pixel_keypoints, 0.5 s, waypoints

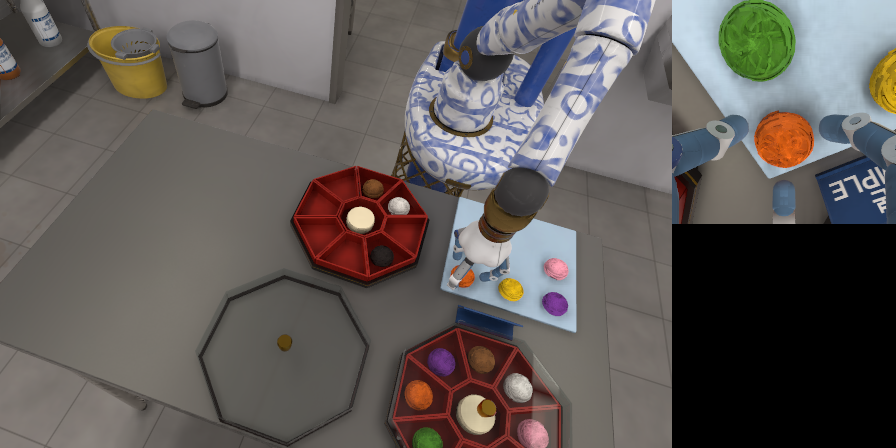R 259 94 830, -7 57 82, 26 81 -53, 58, tips 0 -37 147, 32 18 146, -33 19 146. Base. Camera 757, 7 -56 -83

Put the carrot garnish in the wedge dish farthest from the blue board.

R648525512619550507633595513t500504499i496498499m504497499 B500500500
